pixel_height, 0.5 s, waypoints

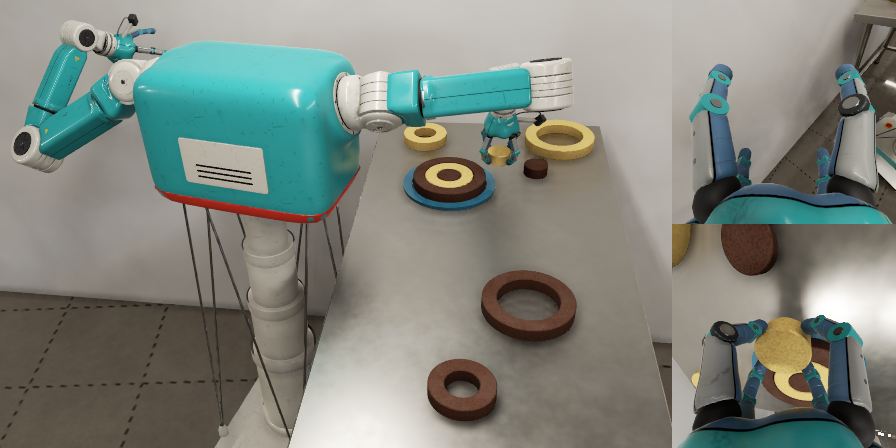R 343 882 1528, 3 99 16, -83 11 -54, 53, tips 0 -32 123, 33 0 123, 0 34 123, -33 0 123. L -538 673 1779, 55 55 63, 83 -29 -48, 126, tips 0 73 123, 73 0 123, 0 -73 123, -73 0 123. Base. Camera 962, -4 57 82, 100 7 0

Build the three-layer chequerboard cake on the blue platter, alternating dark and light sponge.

R454157081502472500485t500512496i483500494m500483494r518500494 L149057289 B500500500
